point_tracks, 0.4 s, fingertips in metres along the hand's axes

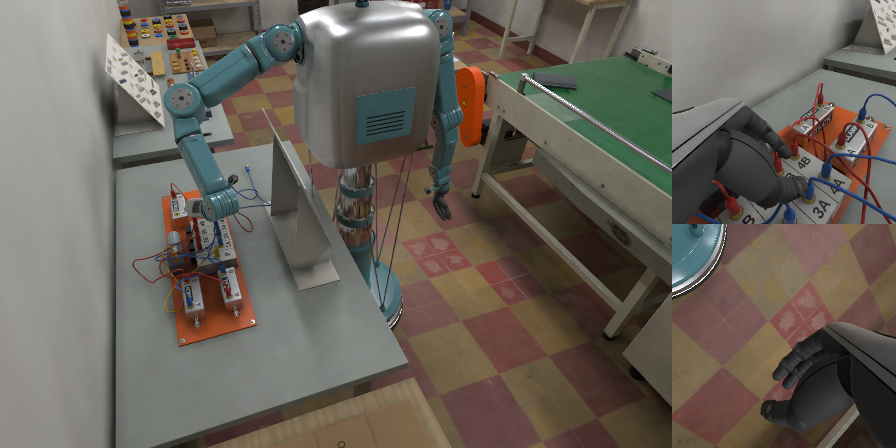R 464 -30 1883, 44 89 6, -18 2 98, 25, tips 15 27 124, 21 67 125, 4 67 126. L -375 -31 1323, 6 22 97, 99 10 -9, 14, tips 15 -26 124, 16 -67 125, 6 -43 77. Base. Camera 1795, 2 -75 -67
0: (433.4, 190.1, 1.876)
1: (448.0, 215.7, 1.861)
2: (443.5, 216.0, 1.905)
3 thumb: (0.015, 0.027, 0.124)
4 index: (0.021, 0.067, 0.125)
5 middle: (0.004, 0.067, 0.126)
10: (192.5, 201.9, 1.206)
11: (213.2, 213.1, 1.322)
12: (202.2, 212.0, 1.325)
13 thumb: (0.015, -0.026, 0.124)
14 index: (0.016, -0.067, 0.125)
15 middle: (0.006, -0.043, 0.077)
base: (0.000, 0.000, 0.000)

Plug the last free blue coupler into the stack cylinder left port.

0: (433.4, 190.1, 1.876)
1: (448.0, 215.7, 1.861)
2: (443.5, 216.1, 1.905)
5 middle: (0.004, 0.067, 0.125)
10: (185.2, 180.9, 1.209)
11: (210.0, 200.8, 1.314)
12: (200.5, 197.8, 1.324)
13 thumb: (0.015, -0.027, 0.124)
14 index: (0.015, -0.067, 0.125)
15 middle: (0.006, -0.043, 0.075)
